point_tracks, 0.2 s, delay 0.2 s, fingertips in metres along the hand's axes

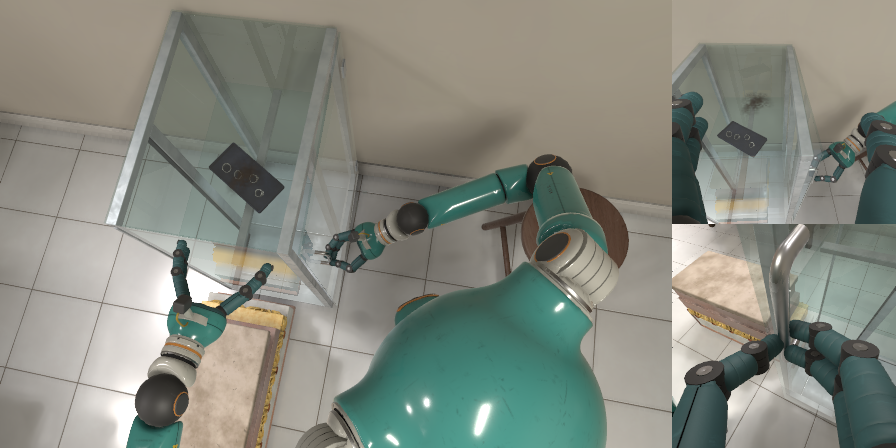R -6 85 1273, -76 41 51, -30 -91 29, 0, tips 0 -9 143, 12 10 147, -12 7 146. L -188 62 859, 25 -80 54, 97 22 -13, 126, tips 0 75 145, 12 -74 147, -12 -74 147. Camera 1292, -9 -27 -96
0: (371.2, 238.1, 1.212)
1: (334.0, 261.3, 1.270)
2: (331.5, 253.6, 1.276)
3 thumb: (0.000, -0.009, 0.143)
4 index: (0.012, 0.010, 0.147)
5 middle: (-0.012, 0.007, 0.146)
10: (193.3, 325.8, 0.794)
11: (263.7, 270.3, 0.850)
12: (181.6, 250.6, 0.869)
13 thumb: (0.000, 0.075, 0.145)
14 index: (0.012, -0.074, 0.147)
15 middle: (-0.012, -0.074, 0.147)

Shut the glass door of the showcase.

0: (362.6, 239.7, 1.209)
1: (325.1, 262.0, 1.267)
2: (322.9, 254.4, 1.273)
3 thumb: (0.000, 0.008, 0.135)
4 index: (0.012, -0.009, 0.137)
5 middle: (-0.012, -0.008, 0.139)
10: (193.5, 326.4, 0.794)
11: (263.9, 270.9, 0.849)
12: (181.7, 251.1, 0.868)
